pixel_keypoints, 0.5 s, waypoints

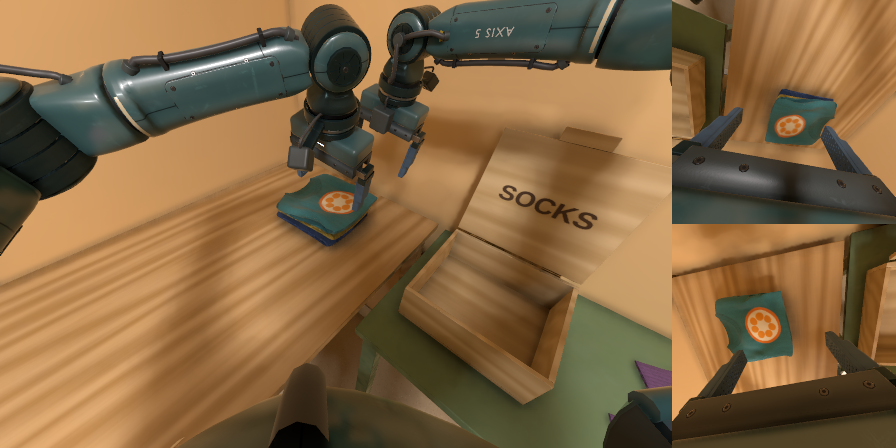R 87 -139 515, -11 60 79, 78 54 -30, 110. L -12 -67 432, -5 52 85, -80 -53 28, 110. Base. Head -6 41. Camera 462, 0 -75 -66

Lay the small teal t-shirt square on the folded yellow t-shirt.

R575301336525390367594431328 L457350284427448318506499287 B500500500
